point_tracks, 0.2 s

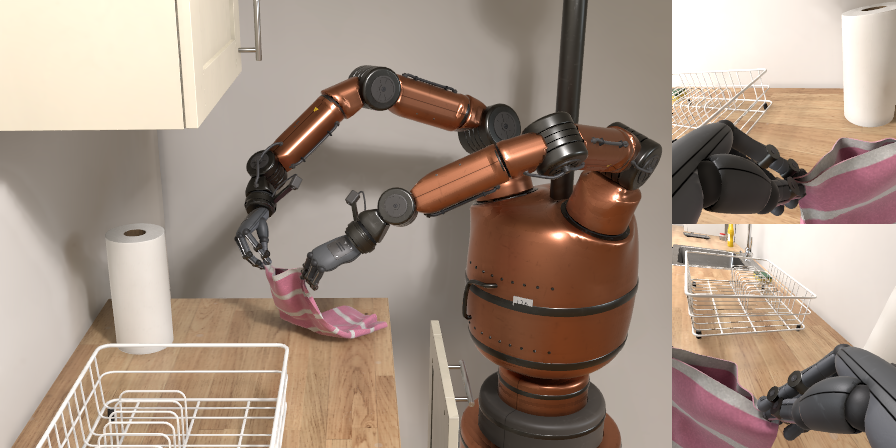R -138 73 1715, 41 89 -18, -73 20 -66, 0, tips 12 40 104, 20 40 105, 3 42 106, -11 38 102. L -51 99 1625, -43 63 65, 72 -20 66, 0, tips 12 -38 104, 20 -45 106, 3 -35 103, -11 -39 102. Camera 1694, -1 -94 -33
0: (241.4, 205.9, 1.736)
1: (269.0, 258.8, 1.721)
2: (261.2, 261.1, 1.708)
3: (0.012, 0.040, 0.104)
4: (0.020, 0.040, 0.105)
5: (0.003, 0.042, 0.106)
6: (-0.011, 0.038, 0.102)
10: (335.3, 236.6, 1.547)
11: (311.9, 274.7, 1.632)
12: (303.9, 277.3, 1.619)
13: (0.012, -0.038, 0.104)
14: (0.020, -0.045, 0.106)
15: (0.003, -0.035, 0.103)
16: (-0.011, -0.039, 0.102)

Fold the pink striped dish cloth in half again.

0: (241.3, 205.9, 1.736)
1: (269.0, 258.8, 1.721)
2: (261.2, 261.1, 1.708)
3: (0.015, 0.061, 0.095)
4: (0.016, 0.029, 0.100)
5: (0.004, 0.034, 0.102)
10: (335.0, 236.4, 1.547)
11: (311.6, 274.5, 1.632)
12: (303.7, 277.1, 1.618)
13: (0.015, -0.058, 0.095)
14: (0.016, -0.028, 0.099)
15: (0.004, -0.032, 0.102)
